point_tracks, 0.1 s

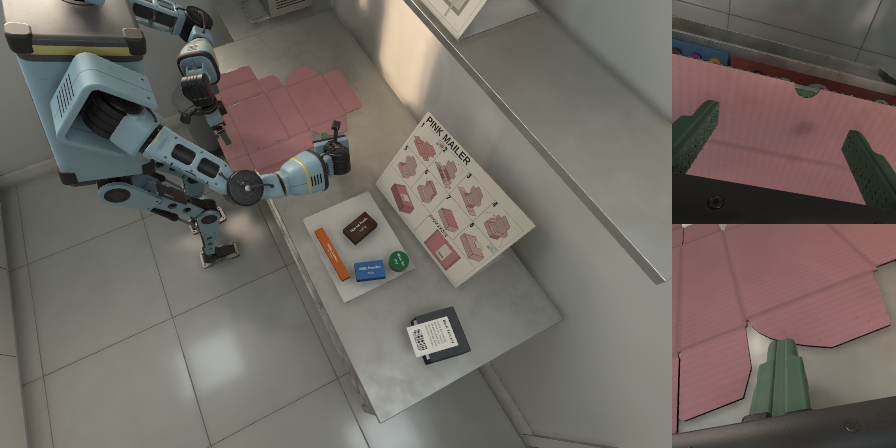R -39 -305 1301, -23 -54 81, 97 -23 12, 0. L -398 -328 1306, 9 40 91, -45 -80 39, 100. Base. Camera 1071, 0 -43 -90
0: (331.5, 148.5, 1.204)
1: (321.0, 136.1, 1.300)
2: (326.5, 134.9, 1.302)
10: (207.8, 106.0, 1.197)
11: (215.9, 117.6, 1.330)
12: (227.3, 141.7, 1.283)
base: (0.000, 0.000, 0.000)

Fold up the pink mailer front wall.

0: (331.8, 148.8, 1.205)
1: (321.3, 136.4, 1.301)
2: (326.8, 135.2, 1.304)
10: (209.0, 109.8, 1.207)
11: (217.0, 120.9, 1.340)
12: (228.3, 145.0, 1.293)
